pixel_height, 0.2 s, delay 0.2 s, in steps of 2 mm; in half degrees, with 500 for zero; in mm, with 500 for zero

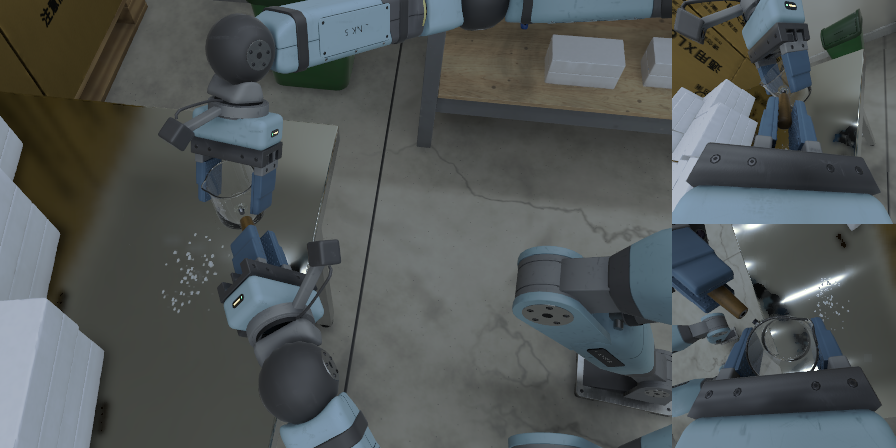R -157 628 405, -14 79 -60, -93 9 34, 61. L -124 608 322, -33 14 93, 65 75 12, 16. Camera 1550, -5 87 50, 100 5 0

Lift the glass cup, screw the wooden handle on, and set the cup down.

R234193461500500500494 L250238469500500500495
